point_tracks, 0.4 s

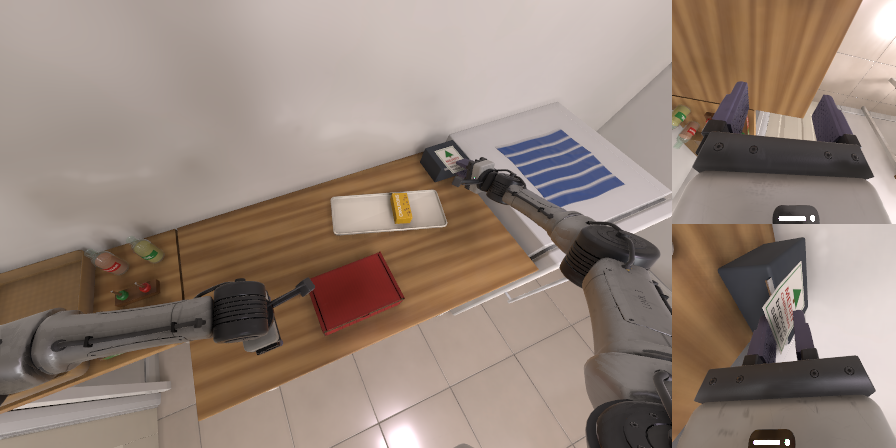R 426 -193 883, -33 -53 78, -15 -79 -60, 24. L -141 200 530, -3 43 90, 37 84 -39, 80. Base. Camera 764, 0 -49 -87
0: (489.0, 180.4, 0.789)
1: (460.2, 172.0, 0.896)
2: (462.0, 160.0, 0.870)
10: (249.8, 315.1, 0.422)
11: (272.1, 346.9, 0.511)
12: (259.1, 298.2, 0.550)
base: (0.000, 0.000, 0.000)

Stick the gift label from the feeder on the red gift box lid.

0: (489.0, 180.3, 0.789)
1: (460.7, 168.7, 0.889)
2: (461.5, 163.3, 0.877)
10: (249.7, 315.1, 0.422)
11: (272.1, 346.9, 0.511)
12: (259.0, 298.2, 0.550)
